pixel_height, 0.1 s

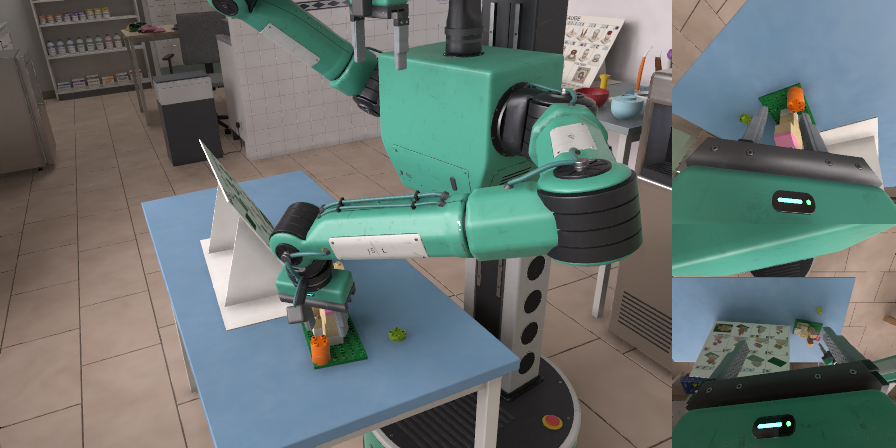R 68 177 1056, 0 100 0, 55 0 -83, 110. L -51 551 772, 10 95 29, -93 -1 36, 48. Base. Camera 645, -3 43 90, 100 6 0

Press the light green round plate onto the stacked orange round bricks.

R379058467 L356321103497512501500 B500500500
